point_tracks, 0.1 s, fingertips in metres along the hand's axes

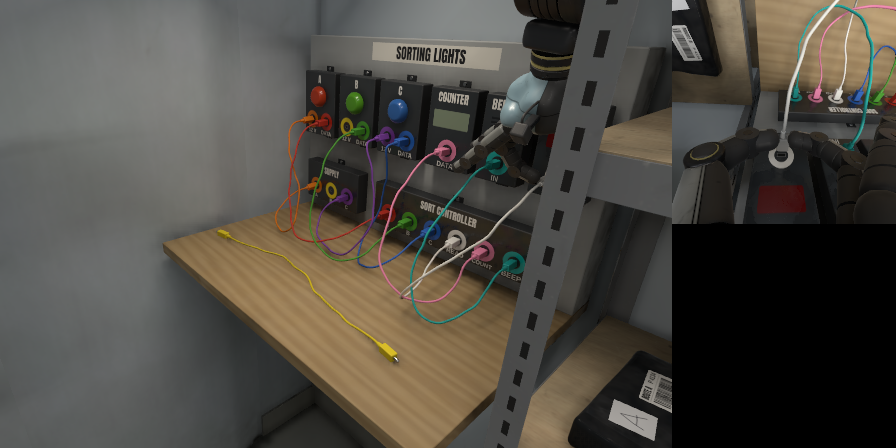R 308 -62 653, 21 73 65, -70 -35 63, 9, tips 0 -18 158, 30 122 159, 0 15 160, -30 126 156. Camera 447, 3 -92 -40
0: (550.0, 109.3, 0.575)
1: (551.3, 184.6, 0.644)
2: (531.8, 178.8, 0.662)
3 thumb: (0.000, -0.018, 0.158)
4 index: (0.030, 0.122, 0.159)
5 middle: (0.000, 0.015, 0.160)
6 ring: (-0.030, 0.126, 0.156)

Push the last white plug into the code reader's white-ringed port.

0: (552.3, 110.7, 0.580)
1: (551.4, 184.4, 0.651)
2: (538.1, 180.7, 0.663)
3 thumb: (0.000, 0.003, 0.145)
4 index: (0.030, 0.123, 0.159)
5 middle: (0.000, -0.018, 0.137)
